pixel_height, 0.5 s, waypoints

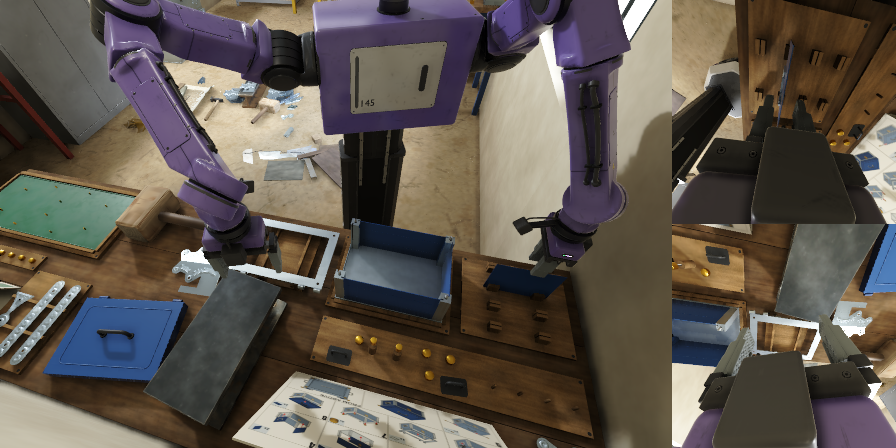R -188 523 316, 0 100 0, -100 0 -8, 94. L 422 624 366, 0 100 0, -28 0 -96, 30. Base. Camera 765, -3 78 62, 100 4 0

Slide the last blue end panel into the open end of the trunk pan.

R250266241 L529273096499499500500 B500500500
